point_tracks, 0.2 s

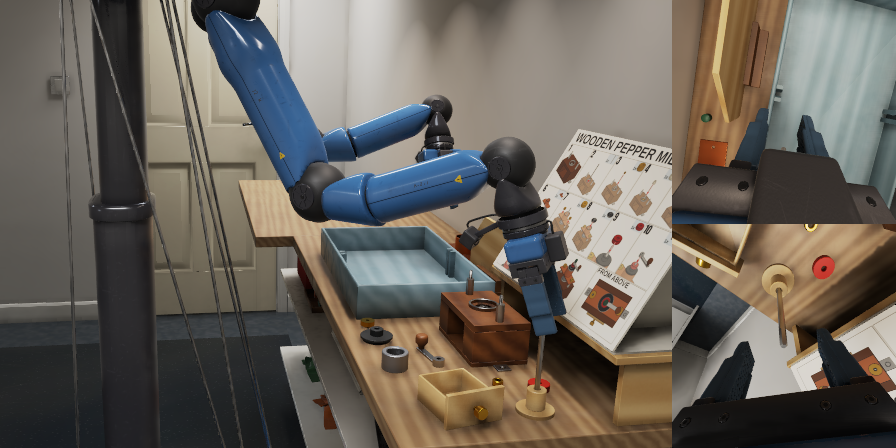R 301 130 1020, 29 95 8, 43 -20 88, 72. L 250 -48 1669, 6 98 -17, -98 2 -19, 36. Base. Camera 505, 2 -97 -23
0: (526.2, 234.1, 1.010)
1: (542.9, 326.0, 0.979)
2: (554.1, 305.3, 1.060)
10: (439.0, 151.9, 1.689)
11: (431.7, 202.4, 1.663)
12: (454.7, 201.9, 1.674)
base: (0.000, 0.000, 0.000)

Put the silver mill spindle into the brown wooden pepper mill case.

0: (524.5, 251.7, 1.016)
1: (541.3, 343.5, 0.985)
2: (552.7, 321.7, 1.066)
10: (439.0, 151.9, 1.690)
11: (431.7, 202.4, 1.664)
12: (454.7, 201.9, 1.674)
